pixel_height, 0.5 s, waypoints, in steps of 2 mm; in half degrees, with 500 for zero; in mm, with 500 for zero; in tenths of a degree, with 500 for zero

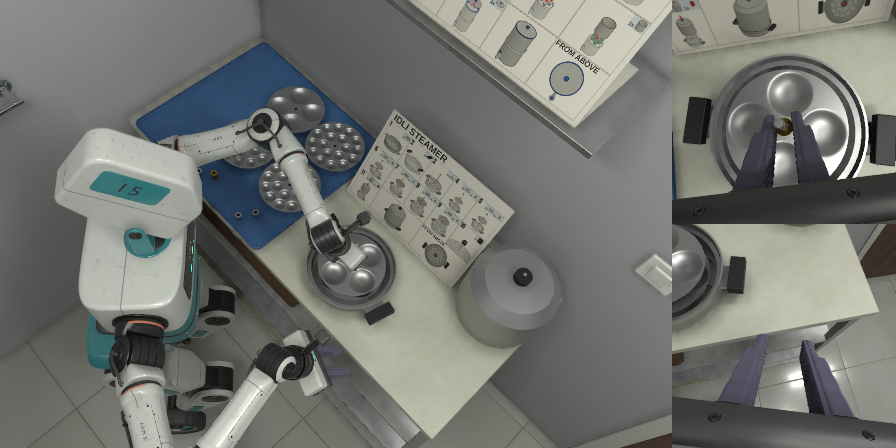R 92 1372 364, 53 82 23, 40 0 -92, 38. L 136 1409 660, 32 90 29, 68 0 -73, 18. Base. Camera 2394, 5 88 46, 100 -6 0

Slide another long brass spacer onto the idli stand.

L352259467500500500513 B500500500
